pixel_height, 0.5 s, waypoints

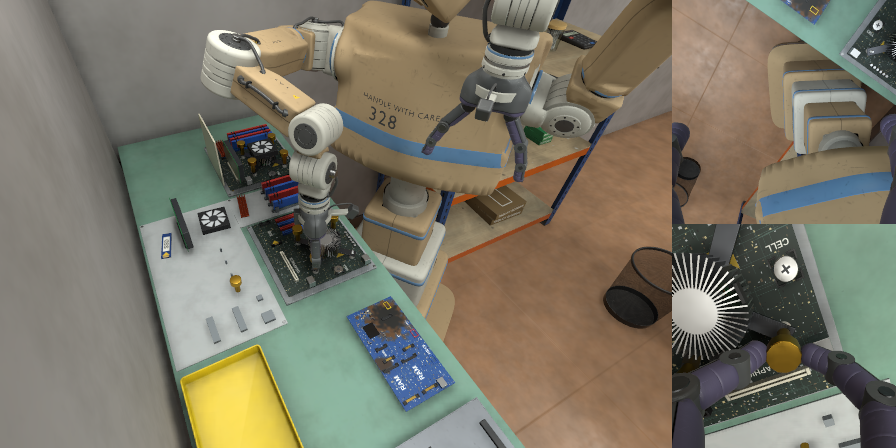R -24 652 552, 1 100 0, 7 0 -100, 20, tips 0 -19 146, 0 18 146. L 232 367 518, 0 100 0, -89 0 45, 126, tips 0 75 146, 0 -74 147. Base. Camera 719, 2 71 71, 100 -3 0

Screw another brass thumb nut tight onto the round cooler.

R315254066499385501513t500494500i500507500 L471159352500500500500 B500500500
